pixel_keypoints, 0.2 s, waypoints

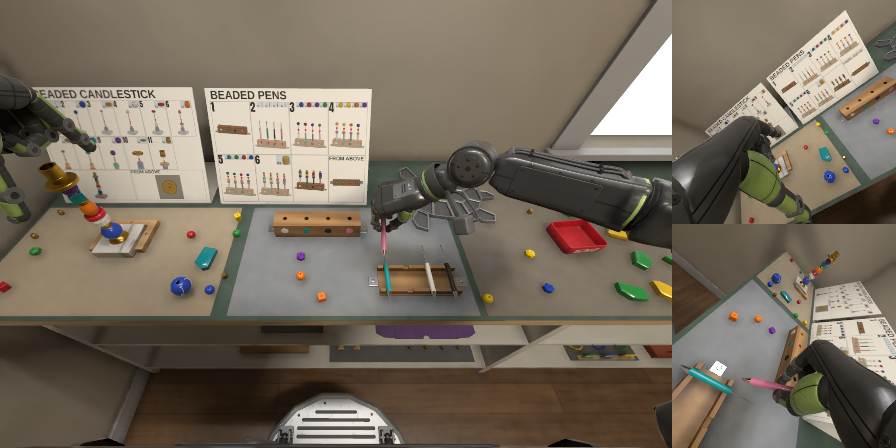R 105 8 592, -4 51 86, -100 -8 1, 0, tips 14 38 125, 16 56 125, 7 45 63, -10 42 56, -22 42 51. L -318 -58 307, 0 64 77, 0 77 -64, 72, tips 15 12 123, 16 -105 124, 6 -44 75, -10 -40 67, -21 -39 60. Base. Head 0 50. Camera 566, 0 -64 -77

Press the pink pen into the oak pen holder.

R552457494545495509536494509t505531485i506472485r500500501l500500500 L120246500190468495246385504t500500500i500500500m500500500r500500500l501500501 B500500500
